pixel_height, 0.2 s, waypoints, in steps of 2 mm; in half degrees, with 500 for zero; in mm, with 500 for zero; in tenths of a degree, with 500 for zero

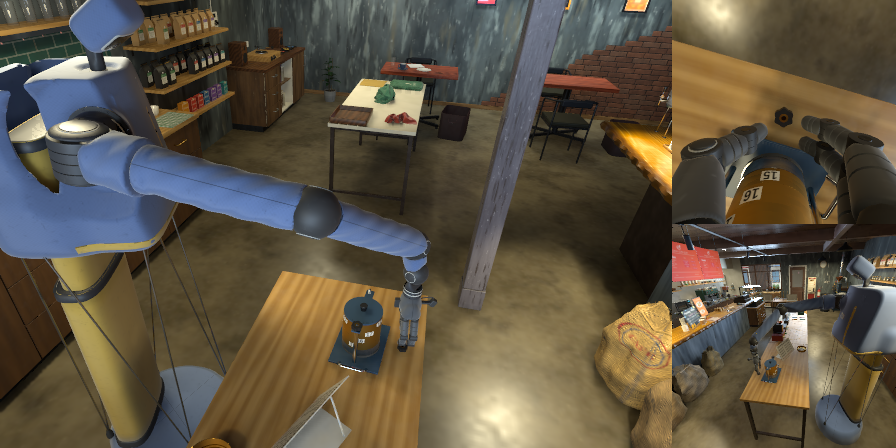R 261 1066 1011, -2 100 0, -2 0 -100, 42, tips 0 -33 177, 15 32 178, -15 31 178. Base. Camera 1146, 2 53 85, 100 -3 0

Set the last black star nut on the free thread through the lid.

R403336032500501499501t500499500i500500500m500500500 B500500500
